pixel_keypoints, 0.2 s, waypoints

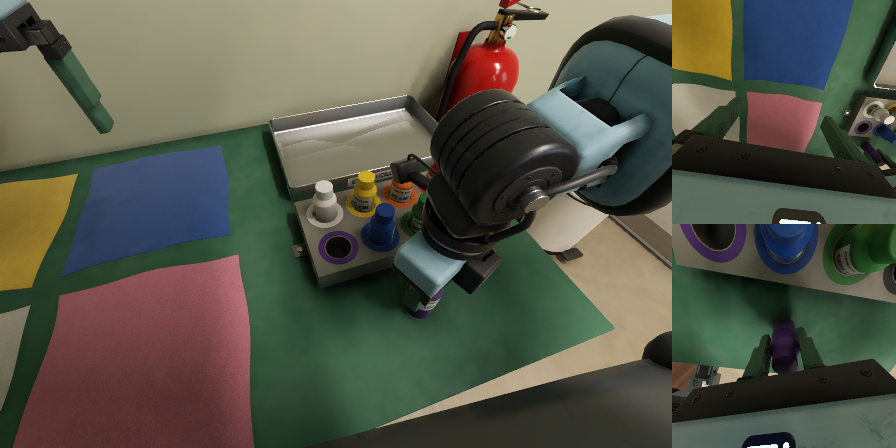R 112 83 367, 0 62 78, 76 -51 40, 35. L -303 -99 292, 0 62 79, 98 -17 13, 110. Base. Head -12 52. Camera 390, 0 -62 -79

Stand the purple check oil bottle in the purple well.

R629475395581593427604560419 B499500500 E501500
